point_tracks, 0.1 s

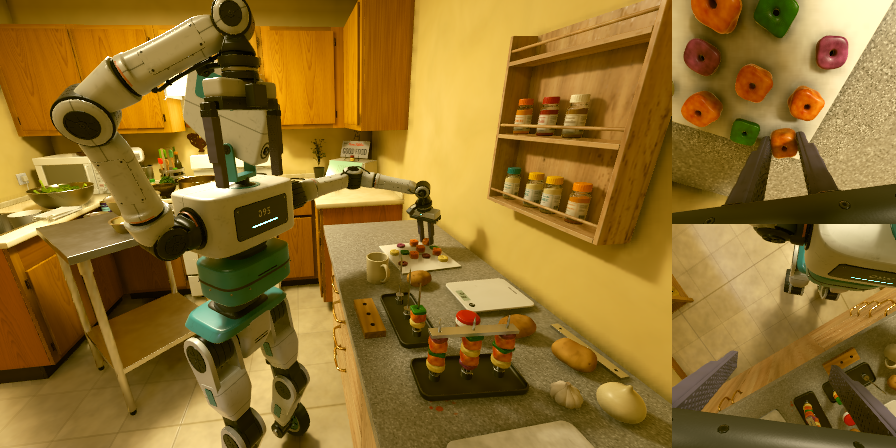R -163 -95 589, 2 94 33, 54 -29 79, 128. L 417 75 1395, 21 85 49, -68 -23 70, 35. Base. Camera 1487, -2 -94 -33
0: (243.5, 107.8, 0.549)
1: (219.0, 180.8, 0.531)
2: (277.4, 168.1, 0.648)
10: (424.0, 217.0, 1.336)
11: (420.6, 237.7, 1.414)
12: (431.2, 240.9, 1.376)
base: (0.000, 0.000, 0.000)

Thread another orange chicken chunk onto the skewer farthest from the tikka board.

10: (424.3, 213.5, 1.331)
11: (421.1, 234.6, 1.408)
12: (431.2, 237.6, 1.371)
